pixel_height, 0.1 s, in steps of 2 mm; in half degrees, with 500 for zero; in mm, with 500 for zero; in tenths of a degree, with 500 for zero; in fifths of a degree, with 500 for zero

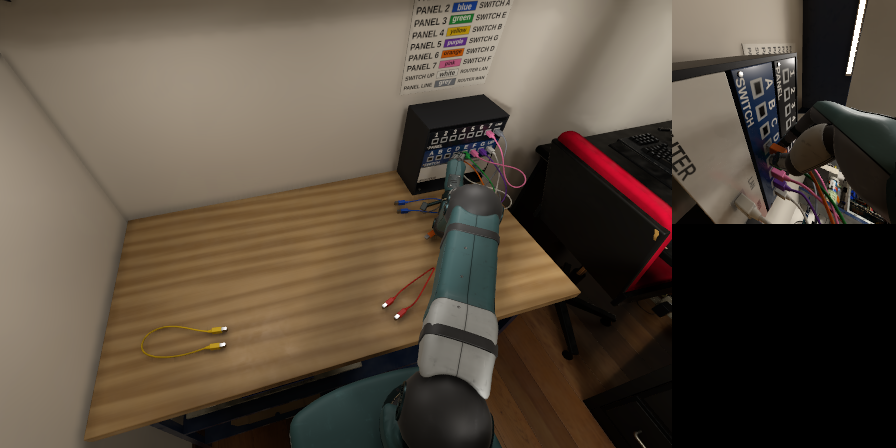R 390 607 815, 46 8 88, -14 -98 16, 0, tips 15 35 124, 16 56 126, 7 45 63. Base. Head -15 49. Camera 1562, 0 75 66, 100 0 0

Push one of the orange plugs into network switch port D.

R456156474497499500499t504534483i508463478m500500500 B500500500
